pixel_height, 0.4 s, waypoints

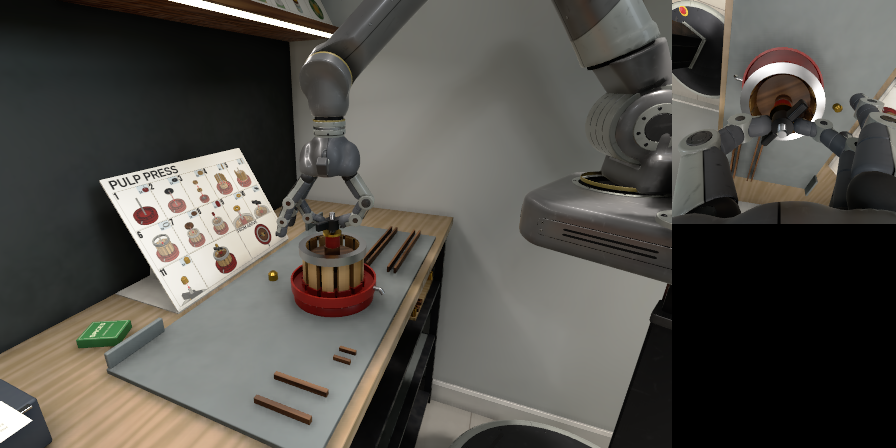R -14 260 688, 0 100 0, -99 0 17, 24, tips 0 -27 158, 30 94 176, 0 21 160, -30 95 177. Base. Camera 429, -1 35 94, 100 2 0

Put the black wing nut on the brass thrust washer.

R324219182500500500516t500492501i500512493m500508500r500513493 B500500500
